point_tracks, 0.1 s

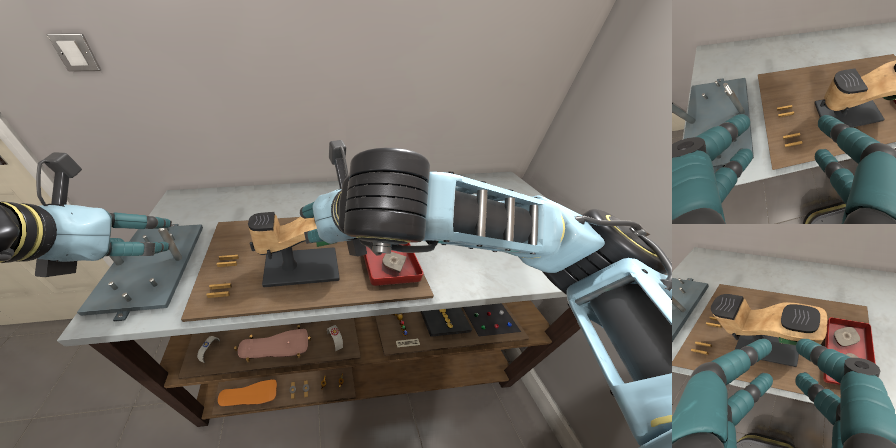R -7 -6 429, -22 7 97, 95 -20 23, 21, tips 19 -19 131, 19 19 131, -19 19 131, -19 -19 131. L -312 15 406, 8 4 100, 99 7 -8, 61, tips 19 38 131, 19 -39 131, -19 -39 131, -19 39 131. Base. Camera 535, 0 -77 -64
0: (351.1, 211.8, 0.312)
1: (318.8, 222.1, 0.424)
2: (342.3, 217.2, 0.434)
3: (0.019, -0.019, 0.131)
4: (0.019, 0.019, 0.131)
5: (-0.019, 0.019, 0.131)
6: (-0.019, -0.019, 0.131)
10: (46.8, 231.6, 0.287)
11: (161.5, 234.1, 0.403)
12: (114.0, 230.4, 0.410)
13: (0.019, 0.038, 0.131)
14: (0.019, -0.039, 0.131)
15: (-0.019, -0.039, 0.131)
16: (-0.019, 0.039, 0.131)
base: (0.000, 0.000, 0.000)

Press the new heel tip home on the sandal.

done
